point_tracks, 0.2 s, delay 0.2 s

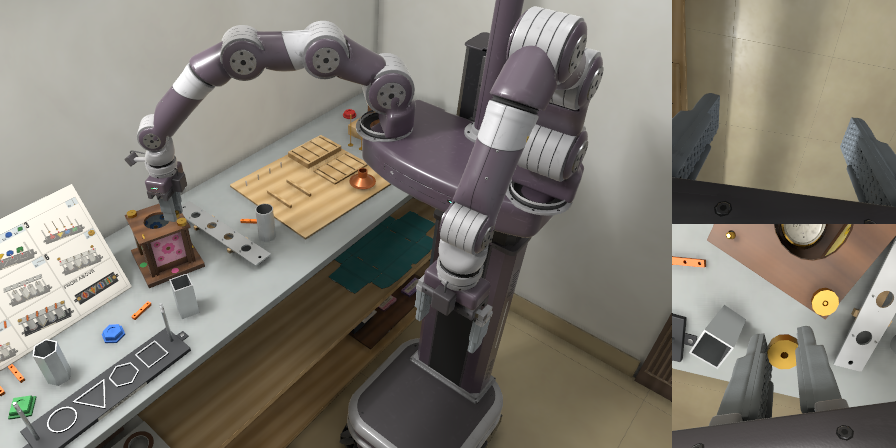R -395 -28 1407, 1 76 65, 24 -63 74, 22. L 191 175 987, 0 76 65, 75 43 -50, 94. Base. Camera 1108, -1 -76 -65
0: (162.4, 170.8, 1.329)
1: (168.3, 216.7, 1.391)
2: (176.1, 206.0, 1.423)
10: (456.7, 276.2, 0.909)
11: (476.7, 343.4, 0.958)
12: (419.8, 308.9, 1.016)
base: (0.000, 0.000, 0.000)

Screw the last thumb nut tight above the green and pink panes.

0: (158.4, 173.1, 1.333)
1: (167.0, 216.0, 1.403)
2: (170.8, 210.8, 1.418)
10: (449.6, 276.9, 0.909)
11: (470.7, 343.8, 0.958)
12: (414.1, 309.6, 1.016)
base: (0.057, -0.049, 0.002)
